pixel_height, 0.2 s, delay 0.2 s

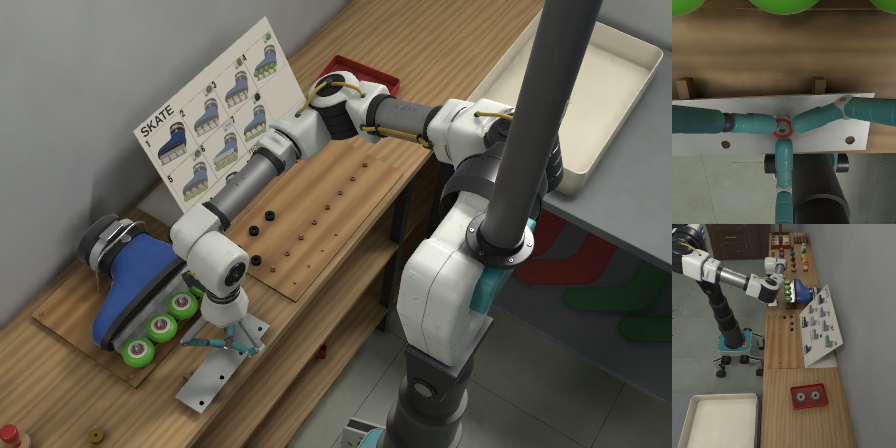R -144 1473 809, 0 100 0, 90 0 43, 15, tips 0 -14 166, 12 7 166, -12 7 167. Base. Camera 1487, 3 80 60, 100 -4 0

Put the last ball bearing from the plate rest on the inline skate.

R219314084500500500485t500503499i496498498m503498498
